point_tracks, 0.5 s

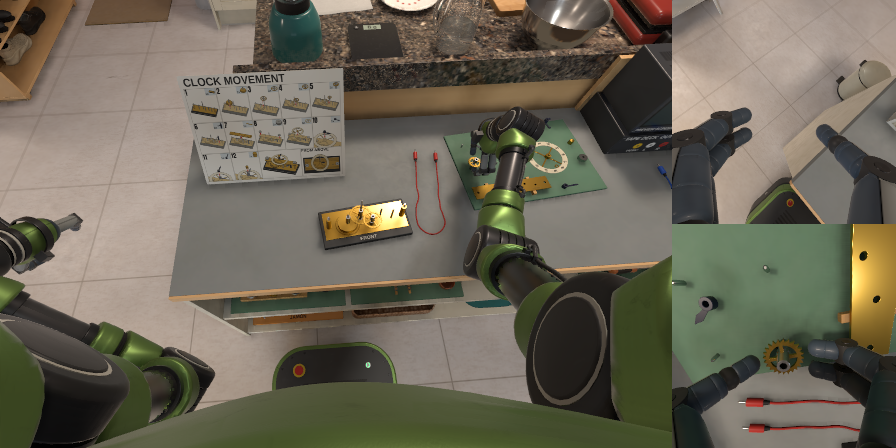R 417 -184 968, 0 44 90, 7 89 -44, 44, tips 0 -31 129, 12 30 131, -12 30 131. L -559 35 638, -41 5 91, 66 -68 33, 67, tips 0 43 145, 12 -41 147, -12 -41 147. Base. Camera 822, 0 -44 -90
0: (490.5, 134.3, 0.860)
1: (470.6, 153.3, 0.982)
2: (476.2, 170.5, 0.954)
3: (0.000, -0.031, 0.129)
4: (0.012, 0.030, 0.131)
5: (-0.012, 0.030, 0.131)
10: (24.8, 240.4, 0.529)
11: (73.5, 225.7, 0.652)
12: (32.0, 256.0, 0.624)
13: (0.000, 0.043, 0.145)
14: (0.012, -0.041, 0.147)
15: (-0.012, -0.041, 0.147)
base: (0.000, 0.000, 0.000)

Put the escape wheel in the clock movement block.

0: (490.5, 134.2, 0.860)
1: (471.3, 155.5, 0.978)
2: (475.5, 168.2, 0.957)
3: (0.000, -0.022, 0.129)
4: (0.012, 0.021, 0.131)
5: (-0.012, 0.021, 0.131)
10: (24.9, 240.3, 0.529)
11: (73.5, 225.6, 0.653)
12: (32.1, 255.9, 0.624)
13: (0.000, 0.042, 0.145)
14: (0.012, -0.041, 0.146)
15: (-0.012, -0.041, 0.146)
